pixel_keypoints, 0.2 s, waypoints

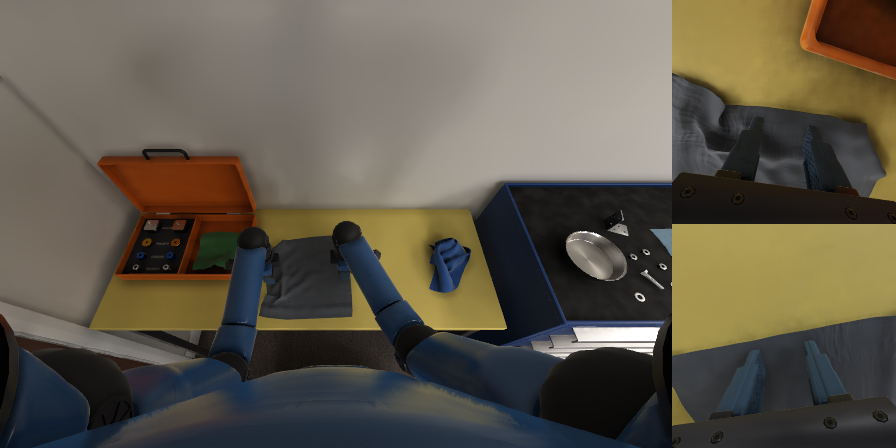R 29 149 923, 0 54 84, 3 84 -54, 43. L -215 163 914, 0 54 84, -11 -84 53, 43. Base. Head 0 57. Camera 887, 0 -54 -84

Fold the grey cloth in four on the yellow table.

R509542506507554506508580506 L426550507434560506434587507 B500500500
